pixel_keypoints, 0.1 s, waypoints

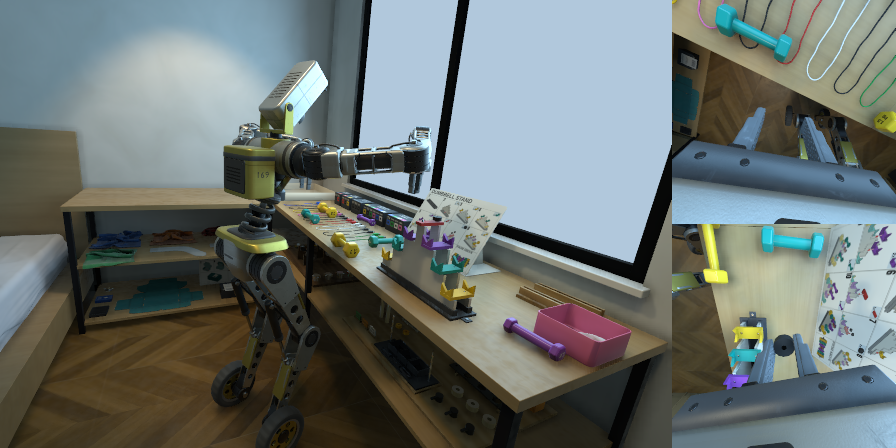R 304 -132 1301, -8 97 25, 77 -10 63, 26. L -158 -191 1700, -8 96 25, 61 25 -76, 52. Base. Camera 471, 8 -96 -25

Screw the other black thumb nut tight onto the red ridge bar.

R581401501575448507578448495 L470407500472444500465441500 B500500435
